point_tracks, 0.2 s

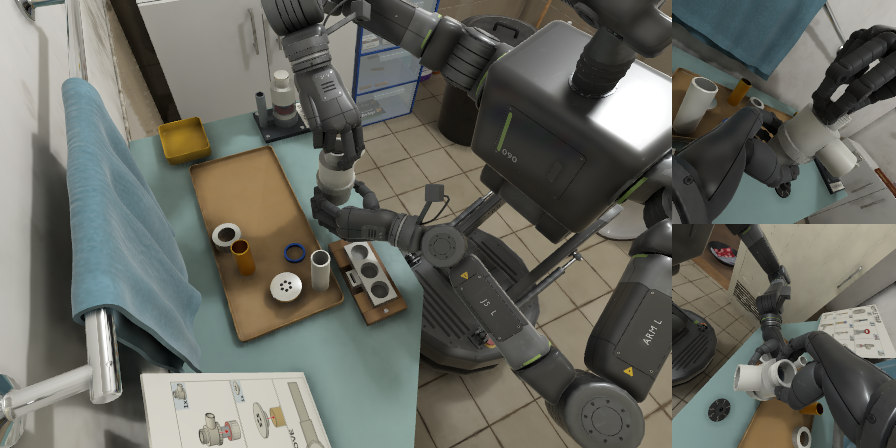R 4 -123 615, -2 57 82, 51 71 -48, 32, tips 8 23 123, 25 69 125, 6 71 125, -10 43 56, -22 41 51. L 2 -66 689, -40 -64 66, 91 -31 26, 53, tips 15 -15 124, 21 -83 125, 4 -84 125, -12 -78 122, -27 -80 109. Base. Camera 1392, 4 -57 -82
0: (339.5, 87.1, 0.516)
1: (329.8, 140.0, 0.628)
2: (345.8, 159.4, 0.603)
3: (0.008, 0.023, 0.123)
4: (0.025, 0.069, 0.125)
5: (0.006, 0.071, 0.125)
6: (-0.010, 0.043, 0.056)
7: (-0.022, 0.041, 0.051)
10: (365.6, 229.0, 0.610)
11: (354.0, 182.1, 0.699)
12: (318.2, 193.4, 0.680)
13: (0.015, -0.015, 0.124)
14: (0.021, -0.083, 0.125)
15: (0.004, -0.084, 0.125)
16: (-0.012, -0.078, 0.122)
17: (-0.027, -0.080, 0.109)
base: (0.000, 0.000, 0.000)

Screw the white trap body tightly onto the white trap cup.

0: (339.9, 86.5, 0.516)
1: (334.6, 141.6, 0.625)
2: (341.5, 156.8, 0.605)
3: (0.016, 0.061, 0.108)
4: (0.021, 0.049, 0.119)
5: (0.005, 0.052, 0.118)
7: (-0.021, 0.041, 0.051)
10: (365.6, 229.1, 0.610)
11: (350.4, 183.2, 0.697)
12: (321.9, 192.2, 0.682)
13: (0.019, -0.054, 0.112)
14: (0.020, -0.057, 0.120)
15: (0.004, -0.067, 0.122)
16: (-0.012, -0.075, 0.122)
17: (-0.027, -0.077, 0.109)
